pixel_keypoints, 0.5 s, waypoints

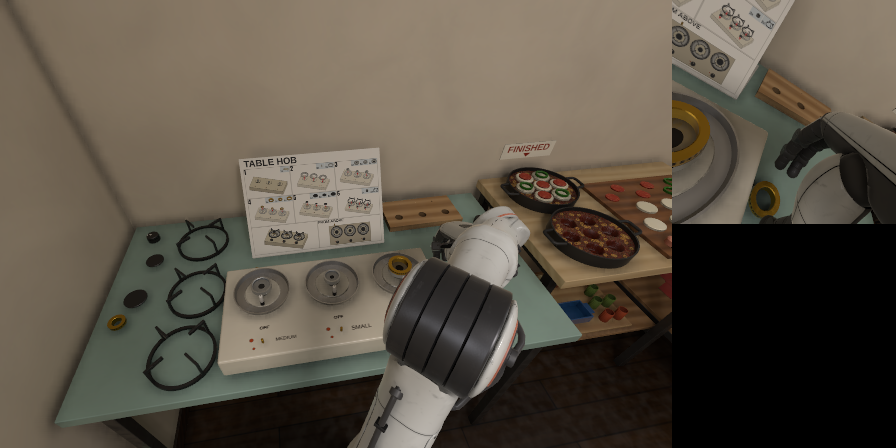R 304 119 919, 1 75 66, 1 -66 75, 63, tips 21 24 176, 34 109 178, 9 109 177, -14 57 94, -31 56 85. Base. Camera 762, 0 -74 -67

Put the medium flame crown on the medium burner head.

R613532528608595523600558528t500500500i500500500l500500500 B500500500
